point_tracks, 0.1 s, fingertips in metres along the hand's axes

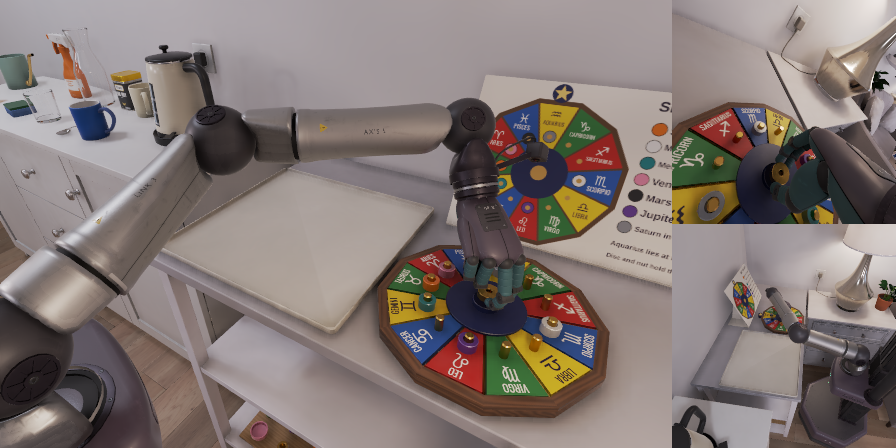R 225 95 574, 4 83 56, 17 55 -82, 25, tips 15 26 124, 24 66 126, 6 67 125, -10 43 57, -22 41 52. Base. Camera 462, -3 -84 -55
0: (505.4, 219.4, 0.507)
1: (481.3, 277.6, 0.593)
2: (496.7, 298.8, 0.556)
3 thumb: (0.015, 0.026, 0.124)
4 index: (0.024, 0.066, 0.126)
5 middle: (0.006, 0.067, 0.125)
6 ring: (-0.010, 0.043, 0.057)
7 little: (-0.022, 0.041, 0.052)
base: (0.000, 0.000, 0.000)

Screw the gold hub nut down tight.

0: (504.9, 219.3, 0.508)
1: (488.2, 281.8, 0.586)
2: (486.9, 295.2, 0.563)
3 thumb: (0.016, 0.034, 0.123)
4 index: (0.023, 0.061, 0.125)
5 middle: (0.006, 0.064, 0.125)
